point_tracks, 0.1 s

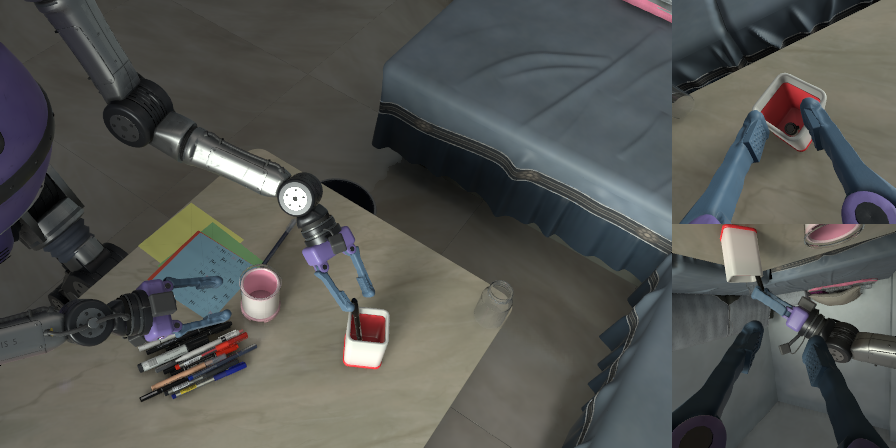R -195 123 1124, 81 -9 57, -28 -93 24, 40. L 37 130 1236, 47 87 14, -75 48 -45, 33. Camera 1194, 8 -61 -79
0: (143.5, 310.9, 1.055)
1: (219.5, 316.4, 1.117)
2: (210.8, 281.1, 1.131)
10: (323.6, 237.3, 1.220)
11: (344.5, 303.2, 1.224)
12: (366.3, 287.6, 1.248)

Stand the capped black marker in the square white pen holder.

0: (143.5, 310.9, 1.055)
1: (219.5, 316.5, 1.117)
2: (210.8, 281.1, 1.131)
10: (318.7, 223.1, 1.205)
11: (338.0, 291.1, 1.208)
12: (363.5, 273.3, 1.235)
